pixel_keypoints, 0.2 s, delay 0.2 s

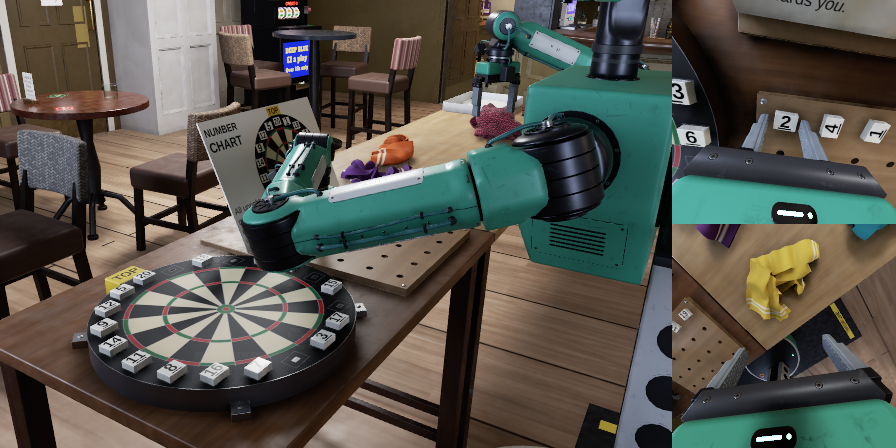R 410 -297 1577, -2 93 36, 86 -17 48, 110. L -50 43 1319, -2 93 36, 56 -29 78, 46. Base. Camera 545, 2 -93 -37

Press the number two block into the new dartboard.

R661258500 L476453501485524501467538501 B500500500
